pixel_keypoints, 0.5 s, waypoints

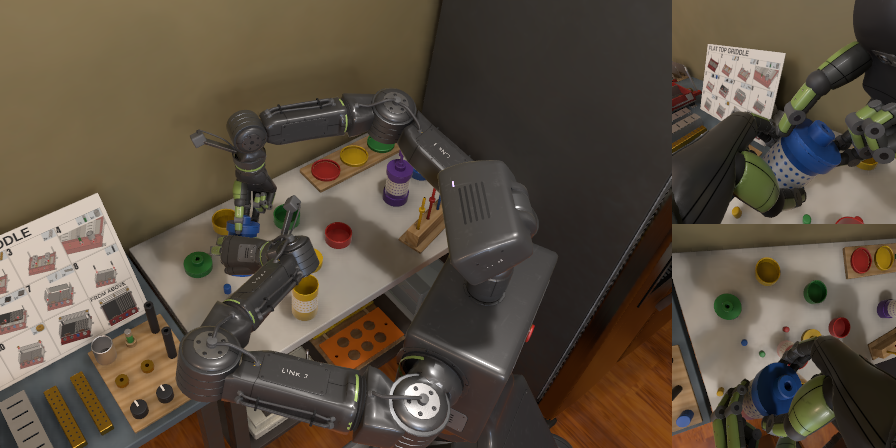R -192 1 1393, -12 98 15, 15 -13 98, 61, tips 15 8 125, 24 84 126, 6 83 125, -10 43 56, -22 42 51. L -202 55 1402, -16 11 98, 98 12 14, 52, tips 16 -11 124, 23 -78 125, 6 -78 126, -10 -43 56, -22 -42 51. Base. Camera 2148, 5 -66 -75

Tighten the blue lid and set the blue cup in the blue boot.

R414415501396501509419500489t508540491i498478497m500480495r500501500l500500500 L419534506416539504392538497t502459489i498523495m500520494r500500500l500500500 B500500500
